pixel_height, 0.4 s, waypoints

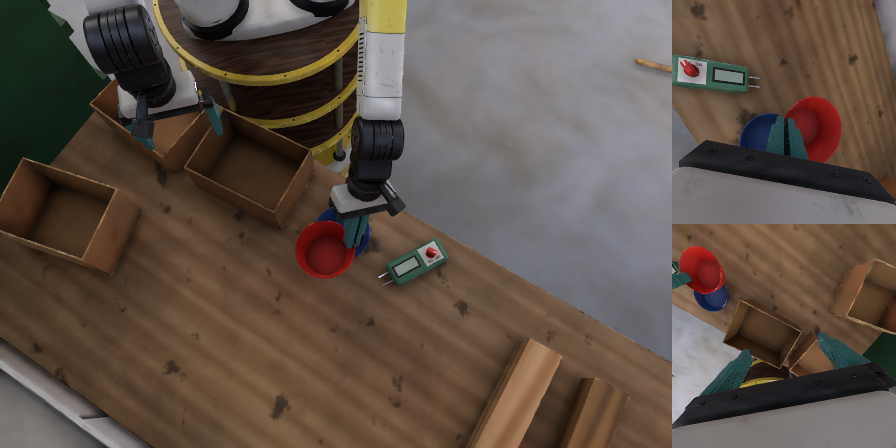R -279 840 426, 0 100 0, -97 0 -23, 110. L 12 1043 292, -15 90 -41, -91 -29 -30, 4. Camera 1161, -2 95 30, 100 2 0

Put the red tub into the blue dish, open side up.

R182133322500500500500 L366215104501501499497
